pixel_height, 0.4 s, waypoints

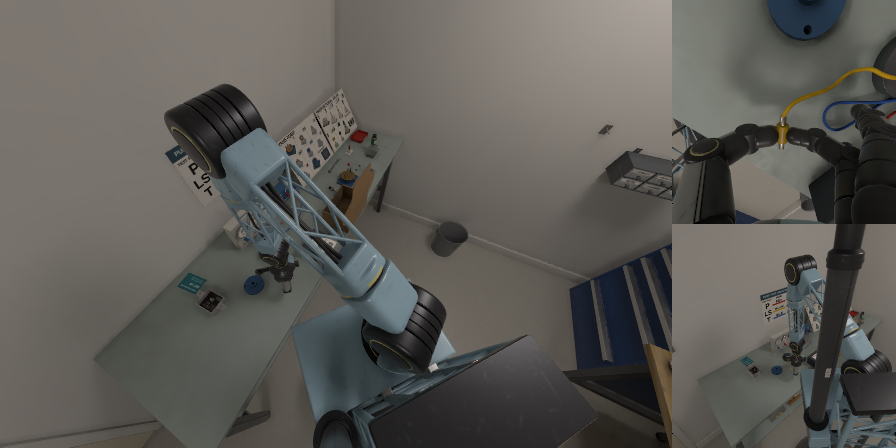R -215 942 405, -3 100 6, -21 -6 98, 8, tips 0 -19 157, 30 95 176, 0 12 159, -30 94 176. Base. Camera 986, 0 80 60, 100 0 0

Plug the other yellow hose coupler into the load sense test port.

R289277044502447502492t500507496i500500500m500488494r500500500 B500500500
